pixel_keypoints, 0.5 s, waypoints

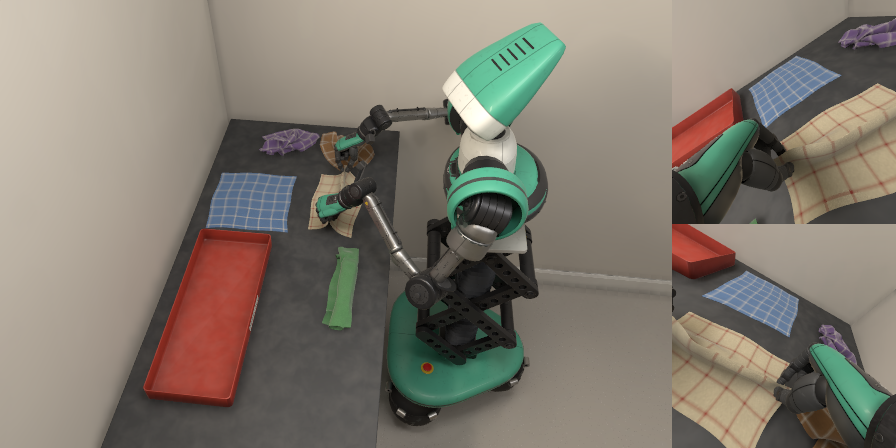R 30 -187 1969, -3 80 60, -98 -13 12, 0, tips 16 39 124, 17 54 125, 7 45 64, -10 43 57, -22 42 52. L -17 -21 1827, 4 54 84, 98 13 -13, 0, tips 16 -39 123, 17 -55 124, 7 -45 63, -10 -43 56, -22 -41 51. Base. Camera 2229, 0 -68 -74

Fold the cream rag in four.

R498354486500403487494401487t500506498i501495498m500500500r500500500l500500501 L482443488488478489481477489t500489496i502509497m500500501r500500500l500500500 B500500500
